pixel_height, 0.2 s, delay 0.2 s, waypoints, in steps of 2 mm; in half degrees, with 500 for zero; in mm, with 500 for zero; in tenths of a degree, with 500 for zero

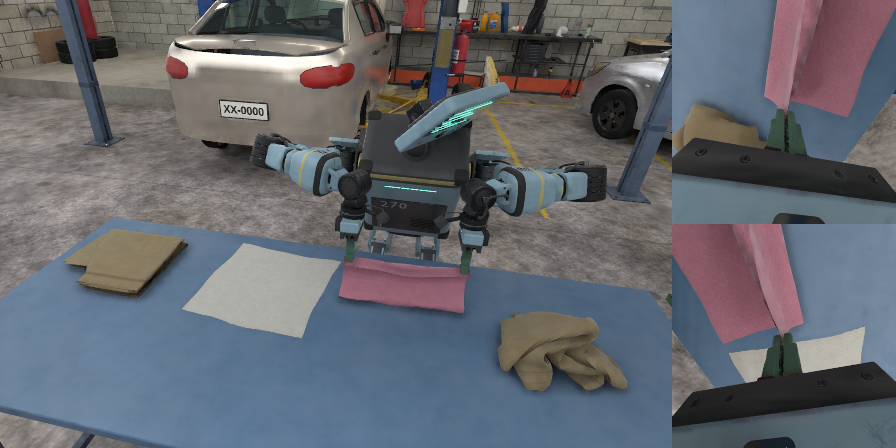R 53 656 926, -3 99 -17, -20 -17 -97, 2. L 358 655 879, -3 99 -16, 20 16 97, 2. Base. Camera 1588, 1 51 86, 100 -2 0

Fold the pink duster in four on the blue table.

R350254462507500499498 L462266463507500499498 B500500500
